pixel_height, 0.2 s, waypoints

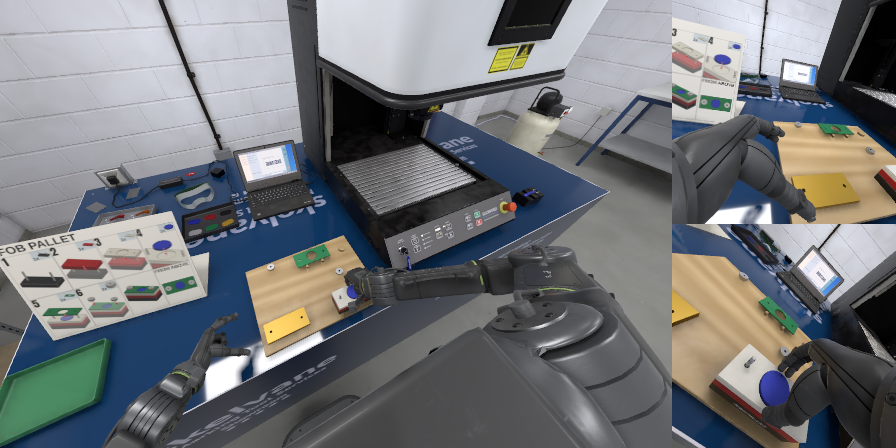R 57 651 325, 0 100 0, -44 0 90, 47, tips 13 7 104, 20 67 105, 6 67 105, -8 35 47, -18 35 43. L -240 596 180, 65 61 44, 56 0 -83, 81, tips 13 11 103, 20 -89 104, 5 -89 105, -9 -34 56, -18 -32 50. Base. Head -26 47. Camera 723, 0 73 68, 100 0 0

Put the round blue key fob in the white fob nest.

R353289071500500500511t500498500i500509500m500509500r500499505l500499503 L239333127t500500500r500500500l501500501 B500500500
